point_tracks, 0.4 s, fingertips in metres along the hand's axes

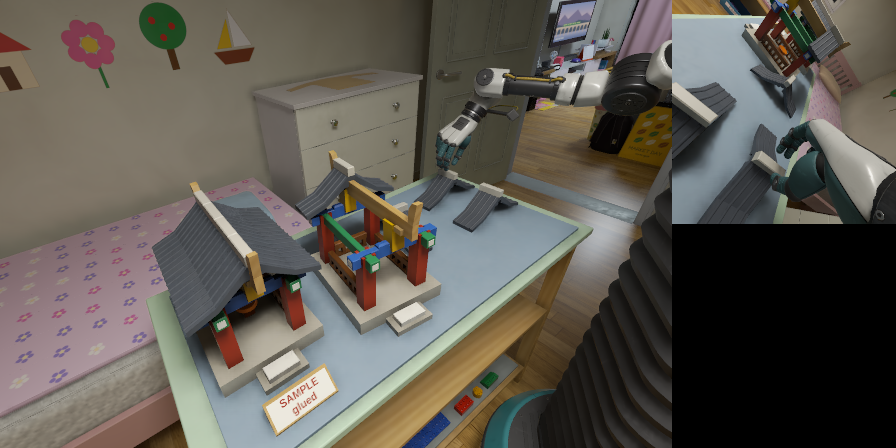R 348 -185 1006, -5 74 67, -81 36 -45, 29, tips 15 24 124, 24 69 126, 6 69 125, -10 40 66, -21 39 60. Base. Camera 545, -7 -83 -55
0: (460.4, 125.8, 0.926)
1: (453.8, 160.3, 1.017)
2: (443.2, 164.8, 0.995)
3 thumb: (0.015, 0.024, 0.124)
4 index: (0.024, 0.069, 0.126)
5 middle: (0.006, 0.069, 0.125)
6 ring: (-0.010, 0.040, 0.066)
7 little: (-0.021, 0.039, 0.060)
base: (0.000, 0.000, 0.000)

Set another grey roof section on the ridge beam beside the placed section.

0: (458.2, 134.5, 0.940)
1: (452.0, 167.7, 1.032)
2: (441.5, 172.4, 1.009)
3 thumb: (0.015, 0.025, 0.124)
6 ring: (-0.010, 0.041, 0.066)
7 little: (-0.021, 0.039, 0.059)
